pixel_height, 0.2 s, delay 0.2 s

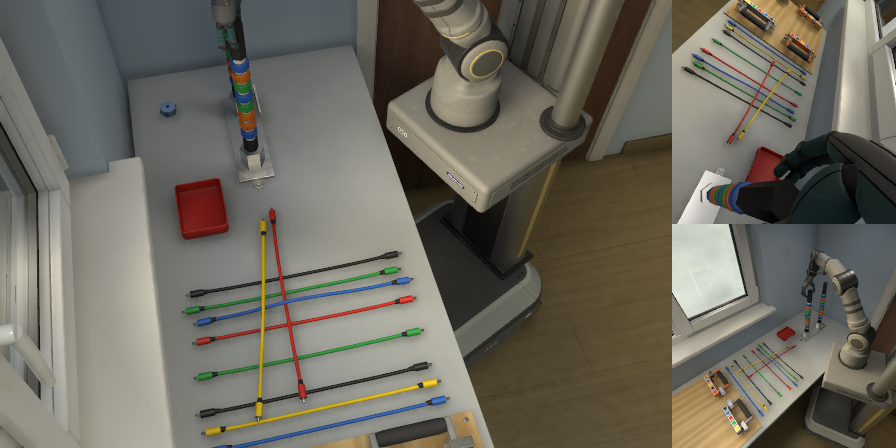R -187 953 1087, 5 94 34, -15 34 -93, 45, tips 13 11 104, 20 67 105, 6 68 105. Base. Camera 1344, 0 82 57, 100 0 0

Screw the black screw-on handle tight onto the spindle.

R235029390500393500491t500506500i500495500m500495500 B500500500
